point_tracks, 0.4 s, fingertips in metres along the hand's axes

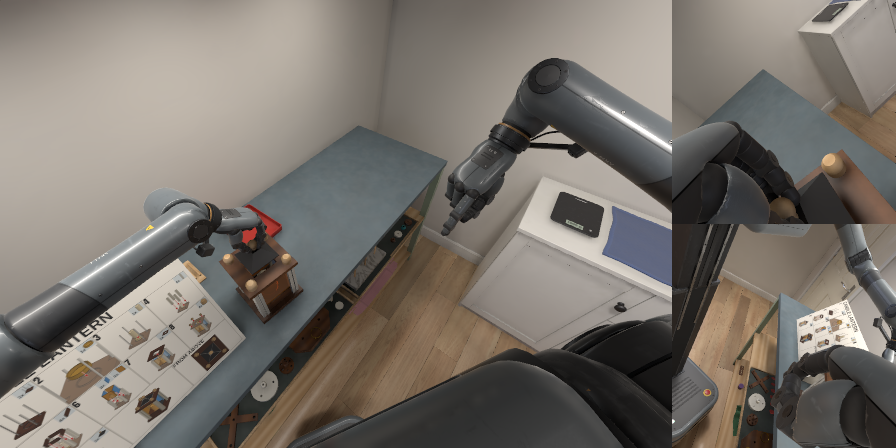R 255 -20 534, 3 66 75, -86 39 -32, 0, tips 35 77 94, 30 110 121, 6 40 65, -13 37 60. L -207 53 677, 2 64 76, -72 54 -44, 11, tips 17 -31 123, 24 -57 125, 6 -60 124, -14 -43 56. Base. Camera 800, 0 -65 -76
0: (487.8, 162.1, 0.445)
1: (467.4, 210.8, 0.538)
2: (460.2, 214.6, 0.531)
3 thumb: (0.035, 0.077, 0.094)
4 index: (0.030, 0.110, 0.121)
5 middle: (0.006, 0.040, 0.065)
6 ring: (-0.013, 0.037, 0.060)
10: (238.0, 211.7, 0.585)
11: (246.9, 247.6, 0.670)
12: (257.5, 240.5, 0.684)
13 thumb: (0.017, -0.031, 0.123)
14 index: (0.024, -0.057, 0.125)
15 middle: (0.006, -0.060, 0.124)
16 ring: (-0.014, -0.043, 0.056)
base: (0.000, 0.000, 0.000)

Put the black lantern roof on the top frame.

0: (487.5, 162.1, 0.444)
1: (467.1, 210.8, 0.537)
2: (459.9, 214.6, 0.531)
4 index: (0.029, 0.110, 0.121)
10: (238.4, 216.8, 0.596)
11: (249.4, 250.3, 0.683)
12: (256.1, 245.7, 0.692)
13 thumb: (0.021, -0.054, 0.115)
14 index: (0.023, -0.044, 0.119)
15 middle: (0.006, -0.049, 0.119)
16 ring: (-0.013, -0.043, 0.056)
